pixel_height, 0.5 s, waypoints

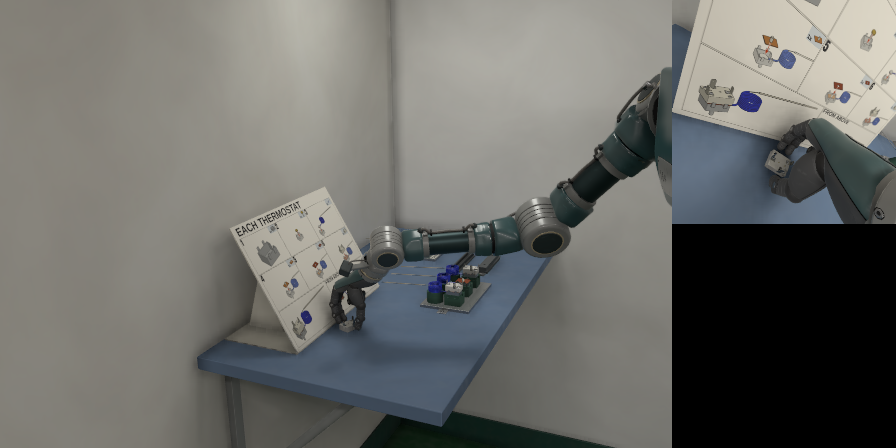R 2 622 1409, -2 100 0, -66 -2 75, 39, tips 15 20 124, 24 74 125, 6 74 125, -10 40 66, -22 39 59. Base. Camera 642, -1 27 96, 100 5 0

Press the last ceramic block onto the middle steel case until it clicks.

R348320018500500500490t500505500i500495500m500495500r500500500l500500500 B500499500
